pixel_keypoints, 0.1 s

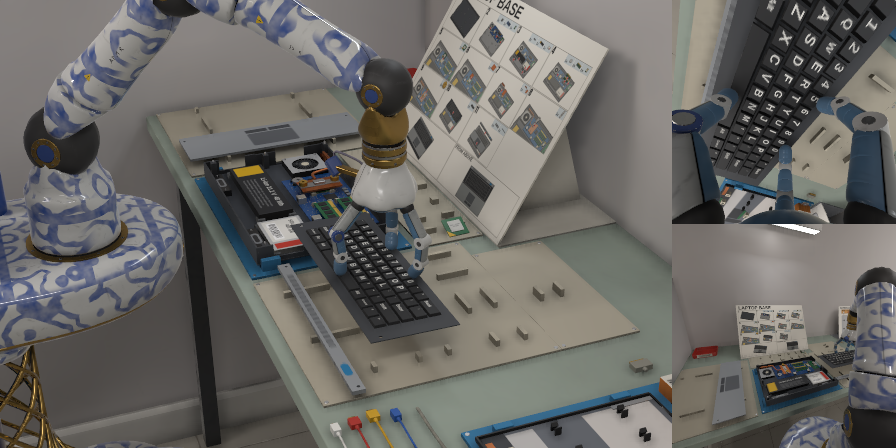R 68 46 1556, 2 88 47, 94 -17 28, 92, tips 0 -64 146, 41 26 147, -41 26 147. Base. Camera 832, -3 -89 -46

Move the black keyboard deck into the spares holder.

R551464494519590495584570492t500515500i497490499m503490499 B500500500
